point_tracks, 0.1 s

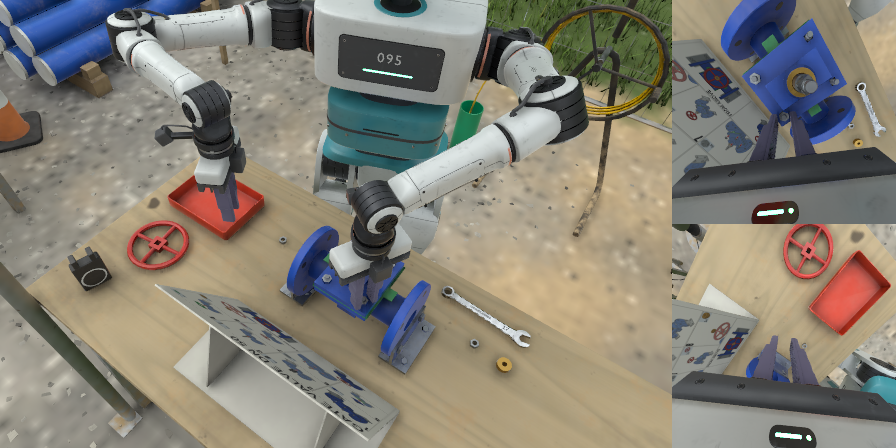R -212 -29 979, -2 63 78, 10 -77 63, 23. L 52 137 904, -3 63 78, 89 -34 30, 23. Base. Camera 962, 3 -63 -78
0: (219.8, 165.6, 0.886)
1: (226.9, 216.8, 0.965)
2: (232.0, 200.6, 0.992)
10: (368.3, 260.1, 0.811)
11: (373.1, 292.3, 0.911)
12: (352.9, 301.2, 0.898)
base: (0.000, 0.000, 0.000)

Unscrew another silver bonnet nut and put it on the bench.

0: (219.8, 165.6, 0.886)
1: (227.0, 216.7, 0.965)
2: (232.0, 200.6, 0.992)
10: (368.2, 260.1, 0.811)
11: (374.7, 297.3, 0.904)
12: (351.6, 296.1, 0.904)
